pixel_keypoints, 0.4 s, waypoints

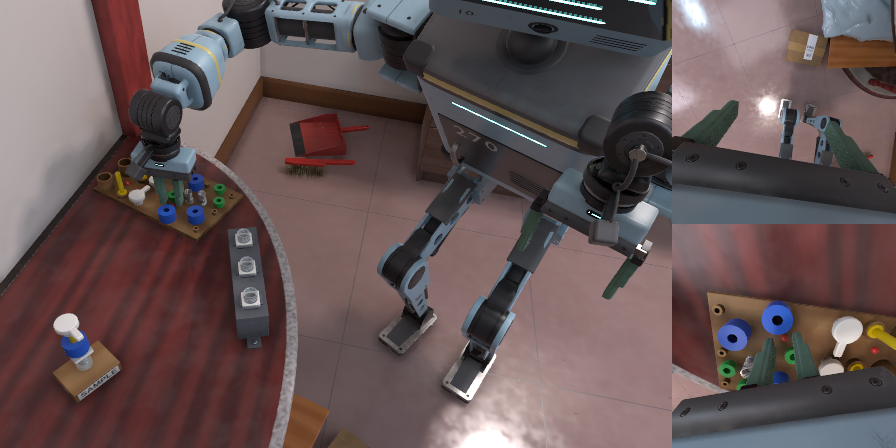R -340 -54 1104, -8 70 70, -99 -15 3, 22. L 305 53 707, -9 71 70, -77 -49 40, 110. Base. Camera 805, 9 -71 -70

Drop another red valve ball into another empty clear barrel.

R328400510345469509328466509 B500500500
